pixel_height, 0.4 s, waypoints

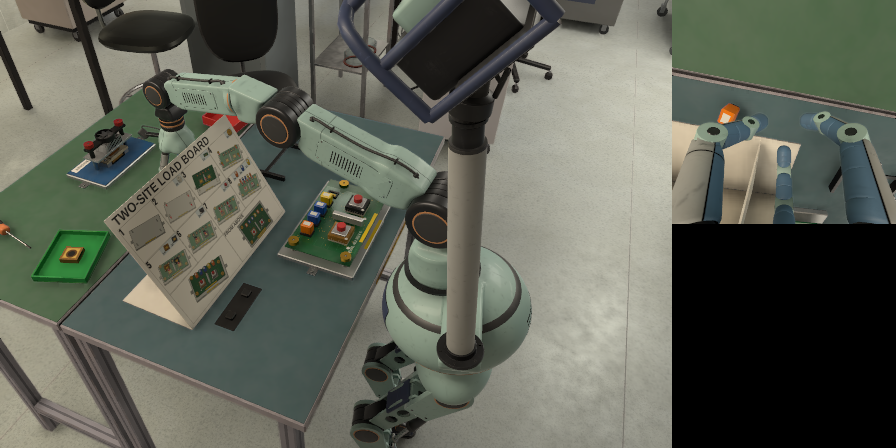R -400 902 1158, 1 100 0, 66 -1 75, 43, tips 0 -29 147, 26 15 147, -25 15 146. Base. Camera 987, 0 68 73, 100 -1 0

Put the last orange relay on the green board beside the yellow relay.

R170200069500500500500t500501500i500501500m500500500 B500500500
